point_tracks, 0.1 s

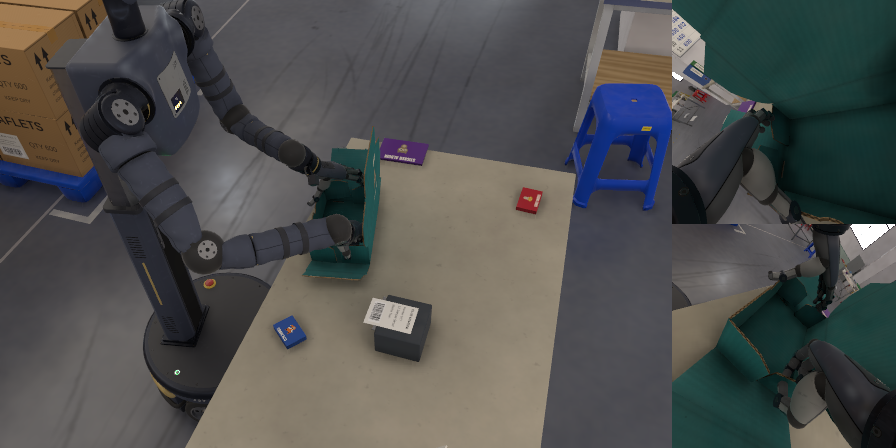R 40 76 1648, 21 70 68, 11 -71 69, 0, tips 19 36 106, 19 50 107, 7 46 61, -10 43 56, -22 42 51. L 6 -77 1771, 11 70 71, -92 34 -20, 96, tips 13 36 107, 20 -130 107, 4 -129 109, -13 -123 111, -29 -119 90. Base. Camera 1264, -7 -70 -71
0: (340.5, 220.1, 1.566)
1: (349.5, 254.3, 1.641)
2: (350.2, 248.8, 1.655)
3: (0.019, 0.036, 0.106)
4: (0.019, 0.050, 0.107)
5: (0.007, 0.046, 0.061)
6: (-0.010, 0.043, 0.056)
7: (-0.022, 0.042, 0.051)
10: (332.5, 164.5, 1.686)
11: (318.5, 203.2, 1.759)
12: (355.4, 189.7, 1.783)
13: (0.013, 0.036, 0.107)
14: (0.020, -0.130, 0.107)
15: (0.004, -0.129, 0.109)
16: (-0.013, -0.123, 0.111)
17: (-0.029, -0.119, 0.090)
base: (0.000, 0.000, 0.000)

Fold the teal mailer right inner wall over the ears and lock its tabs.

0: (342.0, 220.5, 1.567)
1: (351.0, 254.7, 1.641)
2: (351.8, 249.0, 1.656)
3: (0.019, 0.038, 0.104)
4: (0.020, 0.048, 0.106)
5: (0.007, 0.046, 0.062)
7: (-0.021, 0.041, 0.052)
10: (334.4, 167.7, 1.697)
11: (319.3, 205.7, 1.769)
12: (356.0, 192.8, 1.795)
13: (0.015, 0.031, 0.109)
14: (0.021, -0.125, 0.111)
